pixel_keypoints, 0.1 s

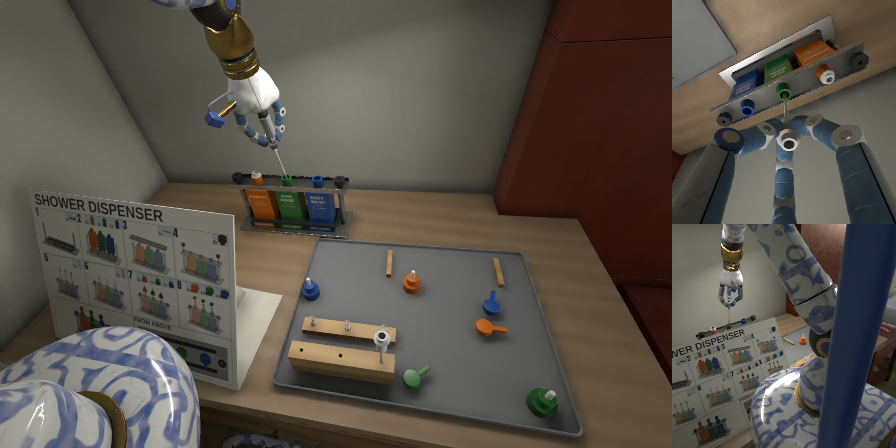R -132 -172 623, 14 54 83, -43 -72 54, 9, tips 0 -9 147, 14 8 146, -11 7 146. Base. Camera 538, -9 -73 -68

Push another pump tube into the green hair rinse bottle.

R425308575443391555440383548t500508496i490494495m511493494 B500500500
